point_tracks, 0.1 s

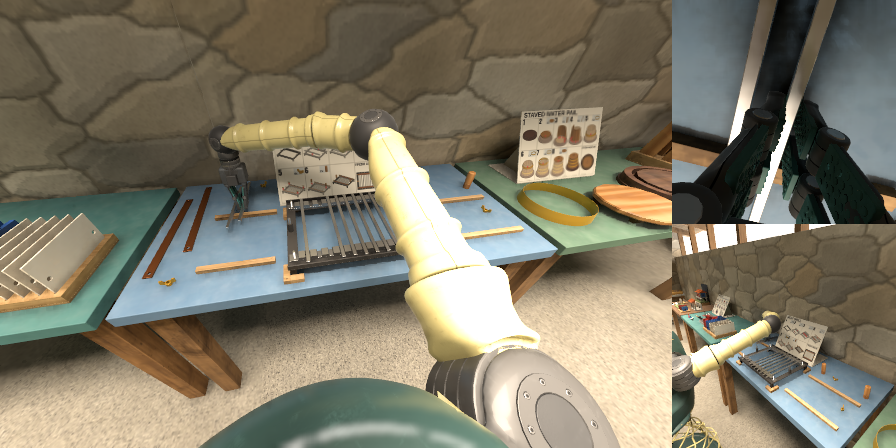R -354 -82 851, 0 80 60, 98 -11 14, 10. Base. Head -31 41. Camera 522, 0 -76 -65
0: (232.8, 171.8, 0.778)
1: (237.6, 201.7, 0.849)
2: (245.8, 201.0, 0.853)
base: (0.000, 0.000, 0.000)
head: (-0.543, 0.708)

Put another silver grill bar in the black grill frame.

0: (231.7, 168.2, 0.770)
1: (238.0, 198.6, 0.841)
2: (243.6, 198.1, 0.844)
